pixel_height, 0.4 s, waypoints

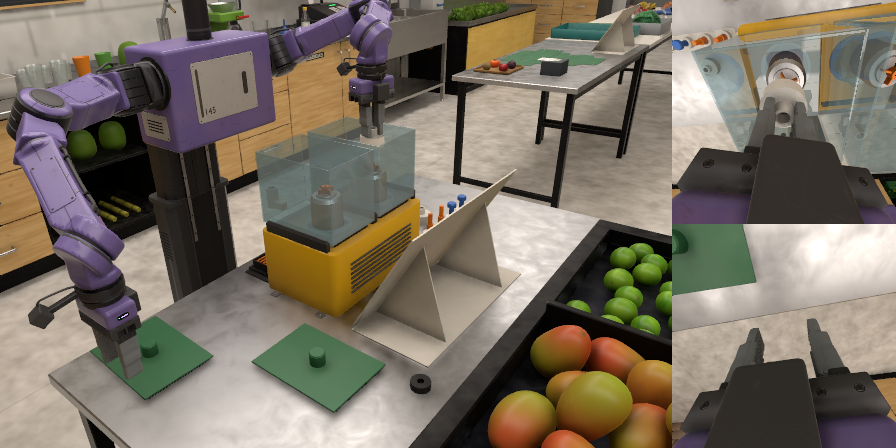R -370 573 681, 0 100 0, 77 -1 -63, 54. L 68 377 1229, 0 100 1, -84 0 -55, 22. Base. Camera 718, -2 45 89, 100 4 0

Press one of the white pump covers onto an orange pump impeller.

R121359146 L370142311499500500478 B500500500
